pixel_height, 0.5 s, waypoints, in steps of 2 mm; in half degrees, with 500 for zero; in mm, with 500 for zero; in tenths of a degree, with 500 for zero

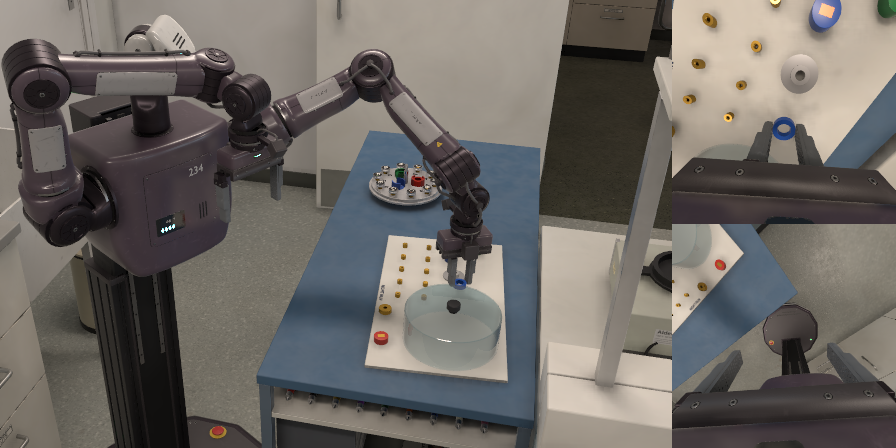R -146 736 1308, 0 100 0, -71 0 -71, 110. L 287 1022 1489, 0 100 0, 97 0 24, 29. Base. Camera 1952, 1 51 86, 100 -1 0

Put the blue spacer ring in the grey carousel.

R250202608 L435216493501500499471 B500500500
